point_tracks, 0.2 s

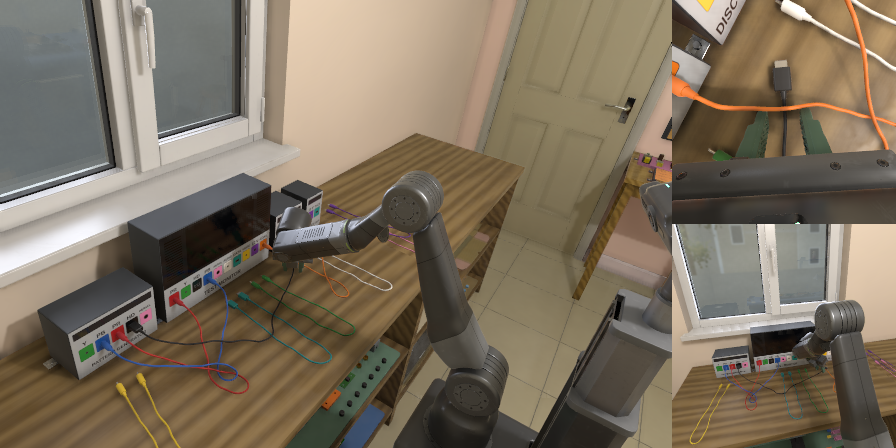R -125 126 1364, -9 55 83, 99 9 5, 33. Base. Camera 851, 11 -85 -52
0: (292.8, 245.2, 1.265)
1: (283.1, 265.4, 1.363)
2: (301.1, 267.0, 1.365)
base: (0.000, 0.000, 0.000)

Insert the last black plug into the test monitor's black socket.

0: (293.9, 240.5, 1.292)
1: (284.2, 260.6, 1.390)
2: (301.8, 262.2, 1.393)
